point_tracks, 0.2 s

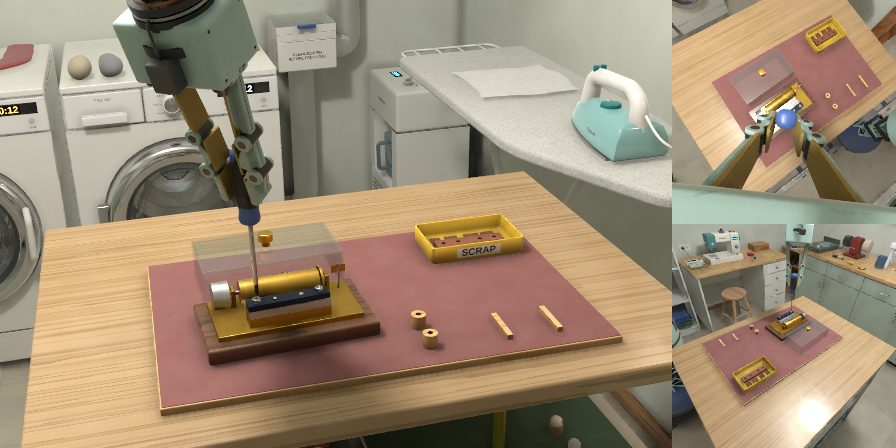R -114 -53 1110, 22 72 65, 88 15 -46, 31. Camera 652, -3 -91 -41
0: (209.9, 98.1, 1.031)
1: (223.6, 176.3, 1.121)
2: (258.3, 181.4, 1.098)

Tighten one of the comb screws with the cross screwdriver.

0: (225.4, 98.0, 1.025)
1: (236.1, 178.4, 1.110)
2: (252.3, 178.2, 1.107)
